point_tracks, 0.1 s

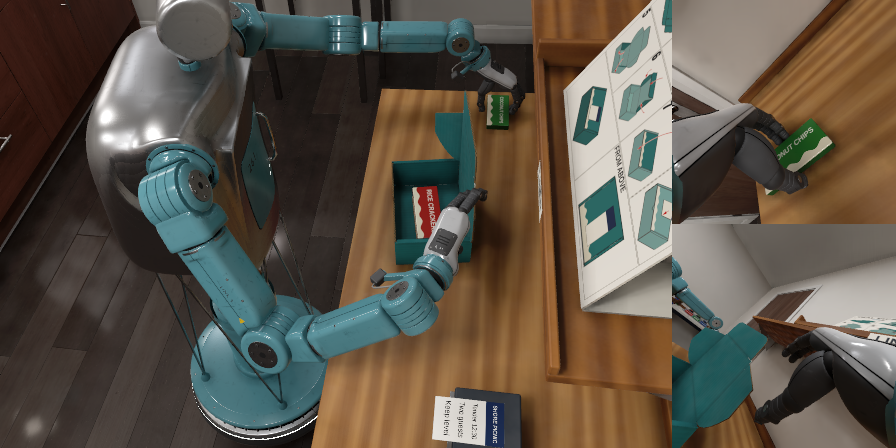R 227 -2 1127, 52 -13 85, 25 -92 -30, 86, tips 15 -4 125, 21 97 125, 4 98 125. L 411 -295 1647, 10 65 76, -98 -7 18, 59, tips 15 -8 125, 21 -82 125, 4 -82 126. Base. Camera 1977, -10 -65 -76
0: (439.3, 231.6, 1.026)
1: (456.3, 249.5, 1.143)
2: (475.2, 193.0, 1.111)
3: (0.015, -0.004, 0.125)
4: (0.021, 0.097, 0.125)
5: (0.004, 0.098, 0.125)
10: (501.7, 67.6, 1.556)
11: (481.2, 106.3, 1.654)
12: (513.1, 107.3, 1.639)
13: (0.015, -0.008, 0.125)
14: (0.021, -0.082, 0.125)
15: (0.004, -0.082, 0.126)
base: (0.000, 0.000, 0.000)

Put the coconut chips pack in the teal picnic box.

0: (439.3, 231.7, 1.026)
1: (456.3, 249.5, 1.143)
2: (475.3, 193.0, 1.111)
10: (501.8, 69.2, 1.559)
11: (482.8, 107.7, 1.656)
12: (511.6, 108.7, 1.644)
13: (0.015, -0.010, 0.125)
14: (0.021, -0.077, 0.125)
15: (0.004, -0.076, 0.126)
